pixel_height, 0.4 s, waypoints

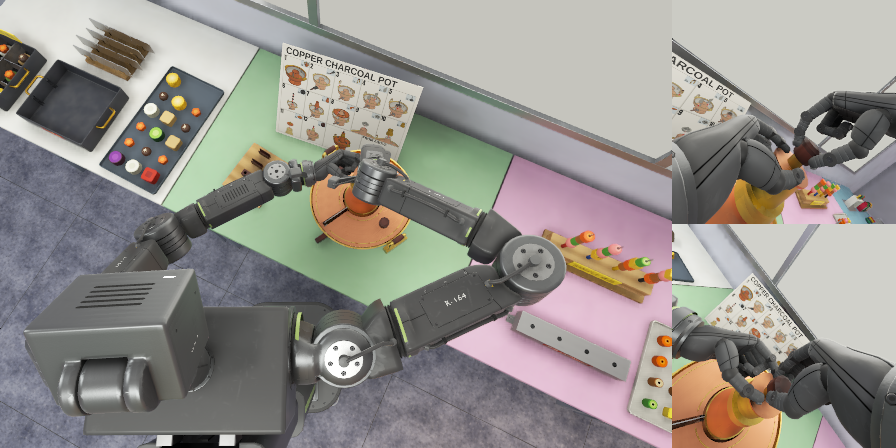R 68 864 365, 0 100 0, 13 0 99, 17, tips 16 24 104, 20 52 105, 4 55 104, -8 36 47, -18 35 43. L 61 895 370, 90 4 -43, -43 1 -90, 15, tips 18 -21 104, 16 -60 106, 5 -37 62, -8 -34 55, -17 -33 49. Base. Camera 1228, 0 96 26, 100 0 0

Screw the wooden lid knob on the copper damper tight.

R366168365500493500505t500497500i500503500m500503500r500500500l500499501 L360173325499500502501t495502501i496500500m500500499r500500500l500500500 B500500500
